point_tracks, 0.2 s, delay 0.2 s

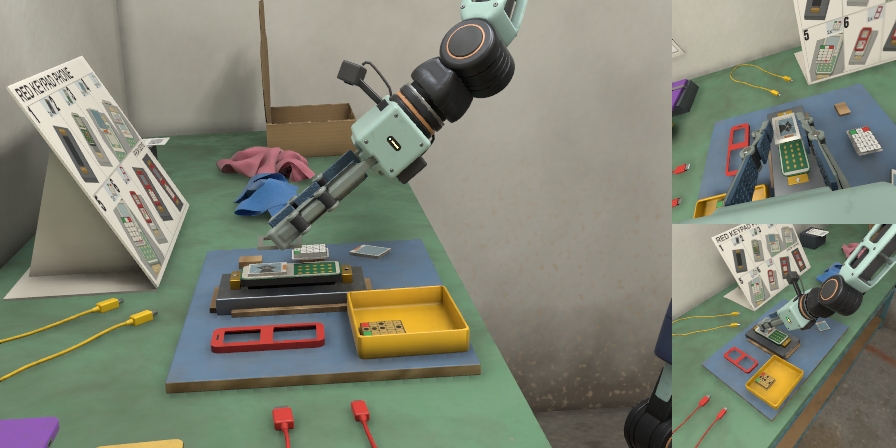R -54 0 1025, -75 65 14, -5 -26 96, 41. Camera 375, -4 -96 -27
0: (366.8, 153.7, 1.008)
1: (287.6, 230.0, 0.995)
2: (287.8, 216.0, 1.054)

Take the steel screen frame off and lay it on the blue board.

0: (447.0, 146.6, 1.017)
1: (369.0, 220.8, 1.010)
2: (365.5, 209.5, 1.059)
